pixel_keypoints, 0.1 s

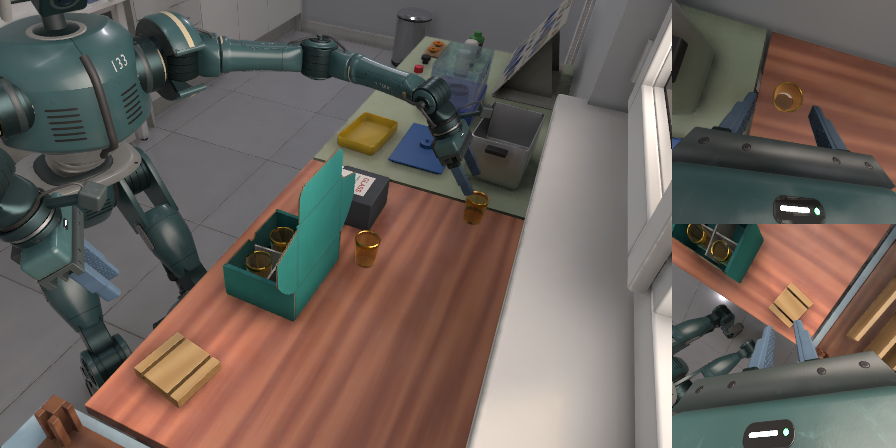R -302 76 686, 35 60 72, 35 63 -69, 28. L 298 -98 1140, 49 79 37, -39 57 -72, 74. Base. Camera 733, 5 -77 -63

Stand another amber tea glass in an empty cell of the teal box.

R204503500 L611364500 B500500500
